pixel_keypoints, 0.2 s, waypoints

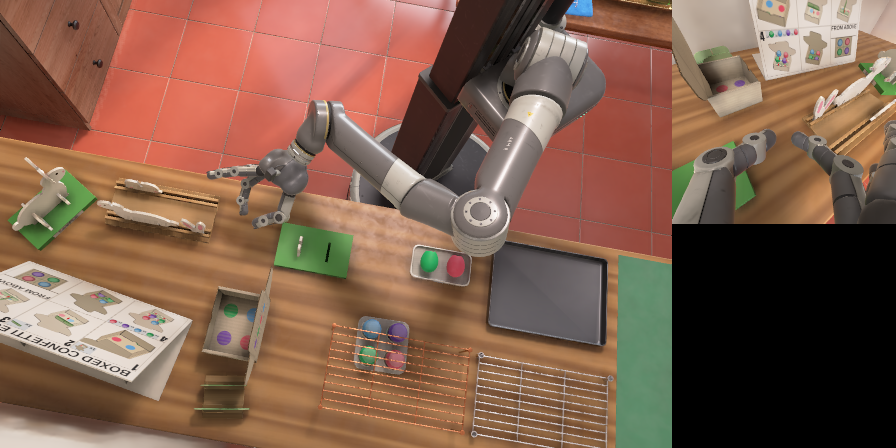R -193 -24 1257, -62 71 35, -71 -69 14, 19, tips 0 -22 175, 30 124 157, 0 20 178, -30 124 157. Base. Camera 1315, 6 -29 -96

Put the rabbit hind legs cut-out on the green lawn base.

R430423497402484498391461501t500500500i500500500m500500499r500500500 B500500500
